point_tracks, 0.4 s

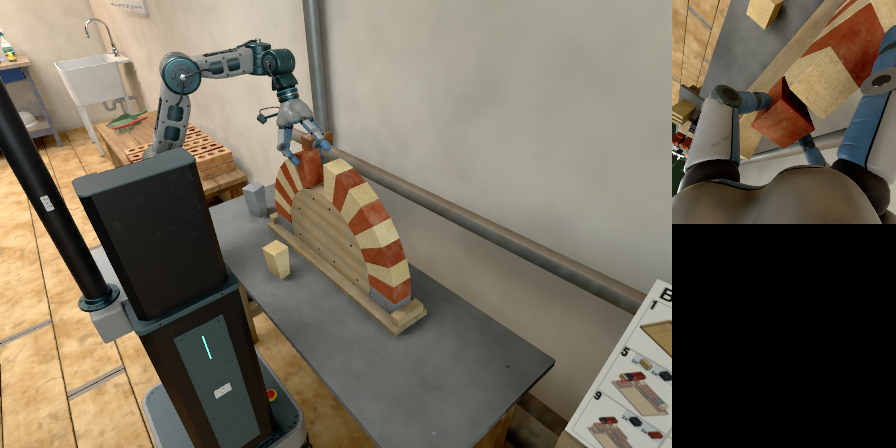R -86 -196 1164, 27 93 26, 80 -37 47, 51, tips 0 -35 157, 127 0 135, 0 35 157, -125 0 136. Base. Camera 821, -7 -83 -56
0: (292.9, 113.6, 1.132)
1: (294.8, 158.7, 1.147)
2: (315.5, 151.6, 1.180)
3: (0.000, -0.035, 0.157)
4: (0.127, 0.000, 0.135)
5: (0.000, 0.035, 0.157)
6: (-0.125, 0.000, 0.136)
base: (0.000, 0.000, 0.000)

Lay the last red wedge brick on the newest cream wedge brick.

0: (291.2, 115.8, 1.143)
1: (295.5, 159.7, 1.161)
2: (311.7, 154.1, 1.187)
3: (0.000, -0.007, 0.145)
5: (0.000, -0.009, 0.130)
6: (-0.126, 0.000, 0.136)
